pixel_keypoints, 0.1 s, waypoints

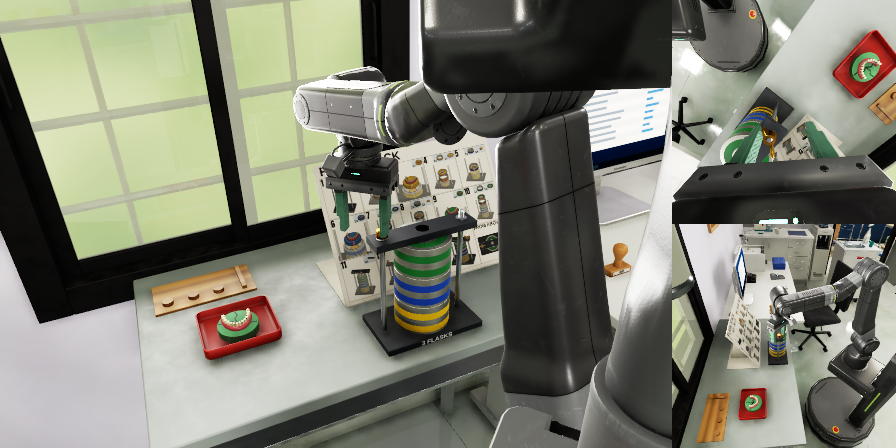R 48 3 906, 7 87 48, -91 -15 39, 62. Camera 684, -7 -88 -48

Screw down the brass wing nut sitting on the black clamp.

R510401514535503514494493510
